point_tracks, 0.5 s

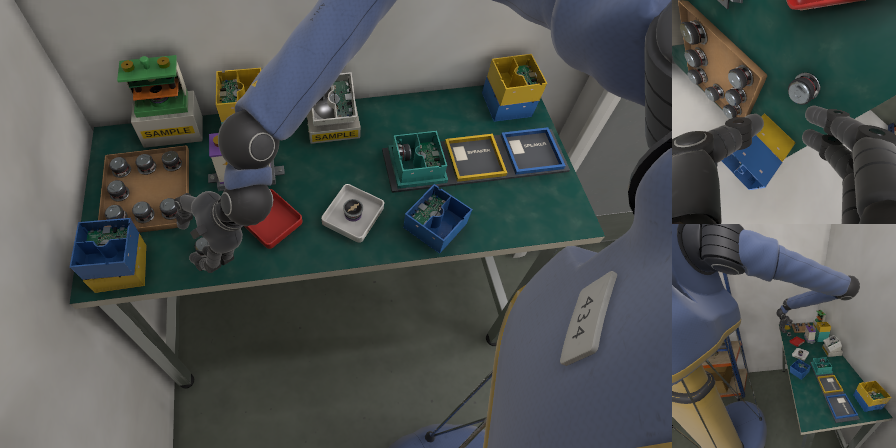R -277 28 1036, -53 24 81, 50 86 7, 47, tips 0 -36 177, 15 34 178, -15 34 178. Base. Camera 980, -1 -52 -85
0: (214.2, 222.4, 0.939)
1: (183.8, 222.4, 1.034)
2: (201.6, 252.1, 1.039)
3: (0.000, -0.036, 0.177)
4: (0.015, 0.034, 0.178)
5: (-0.015, 0.034, 0.178)
base: (0.000, 0.000, 0.000)

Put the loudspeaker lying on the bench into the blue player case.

0: (226.0, 234.6, 0.953)
1: (193.5, 224.4, 1.045)
2: (192.4, 258.4, 1.034)
5: (-0.015, 0.033, 0.178)
